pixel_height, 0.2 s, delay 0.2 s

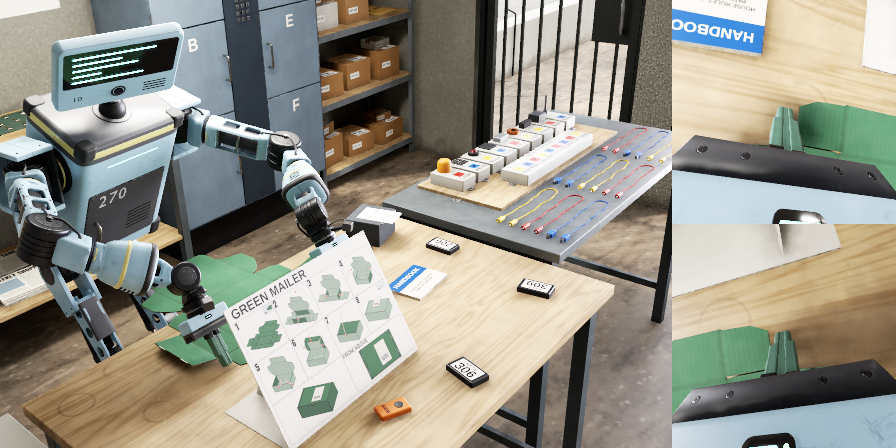R -302 1003 1387, 42 81 -40, -68 -1 -74, 0. L -18 1002 1708, 44 81 -39, -66 -1 -75, 0. Base. Camera 1021, -2 44 90, 100 5 0

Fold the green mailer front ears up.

R225361012500500500500 L347284012500500500501 B500500500
